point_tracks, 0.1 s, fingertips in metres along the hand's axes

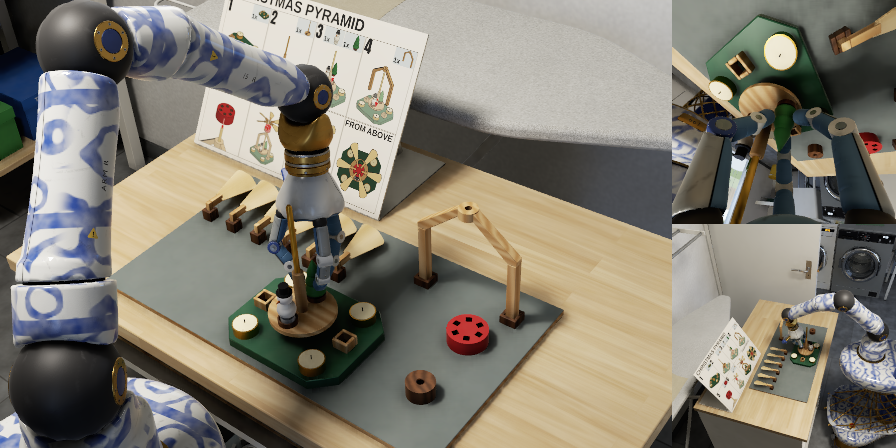R -30 69 1326, 5 93 35, 98 2 -18, 25, tips 0 -21 147, 18 10 147, -18 10 146. Base. Camera 959, -8 -78 -61
0: (308.4, 190.1, 1.283)
1: (297.0, 272.9, 1.330)
2: (329.6, 273.9, 1.322)
3 thumb: (0.000, -0.021, 0.147)
4 index: (0.018, 0.010, 0.147)
5 middle: (-0.018, 0.010, 0.146)
base: (0.000, 0.000, 0.000)

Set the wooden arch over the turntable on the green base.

0: (307.4, 178.0, 1.277)
1: (288.7, 261.4, 1.326)
2: (336.2, 262.8, 1.314)
3 thumb: (0.000, -0.033, 0.147)
4 index: (0.029, 0.016, 0.147)
5 middle: (-0.028, 0.016, 0.146)
